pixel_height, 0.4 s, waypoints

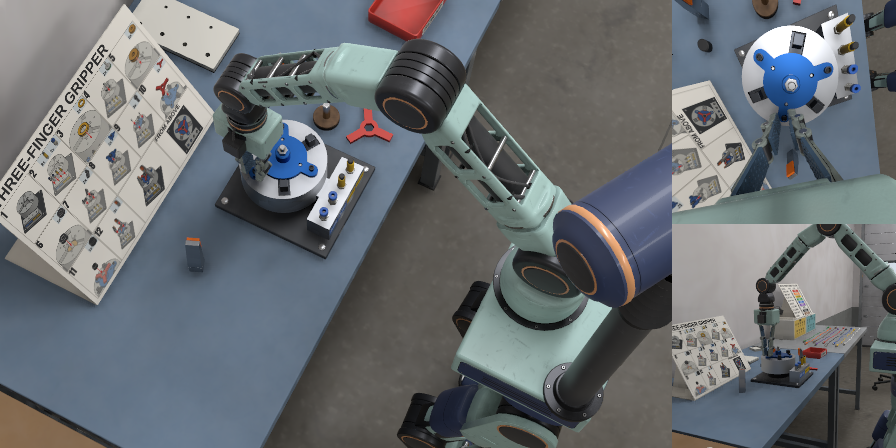R -123 1718 839, 0 100 0, 85 0 -53, 16. Base. Camera 1849, 1 92 39, 100 -1 0

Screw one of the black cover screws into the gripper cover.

R253165131500401500500 B500500500
